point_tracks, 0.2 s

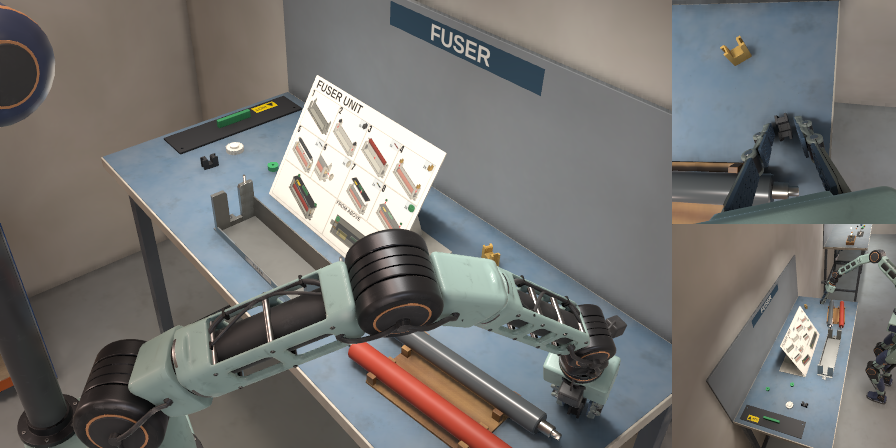R 399 292 1227, 24 51 83, 84 32 -44, 37. Base. Camera 1013, -2 -79 -61
0: (579.1, 375.4, 1.128)
1: (559.7, 392.7, 1.240)
2: (594.0, 407.5, 1.215)
base: (0.000, 0.000, 0.000)

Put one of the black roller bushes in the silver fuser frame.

0: (578.6, 375.6, 1.128)
1: (568.0, 396.3, 1.234)
2: (585.5, 403.8, 1.221)
